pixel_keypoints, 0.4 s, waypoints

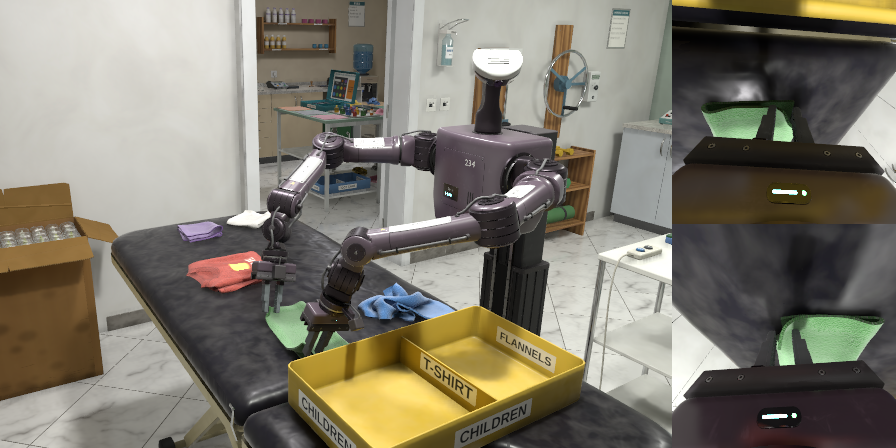R -172 223 1604, -7 99 -12, 88 12 47, 22. L -53 291 1400, -36 85 38, -82 -9 -57, 22. Base. Camera 1576, 2 -95 -31

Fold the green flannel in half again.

R436532498424599497442600500 L500598482472661482490661485 B500500500
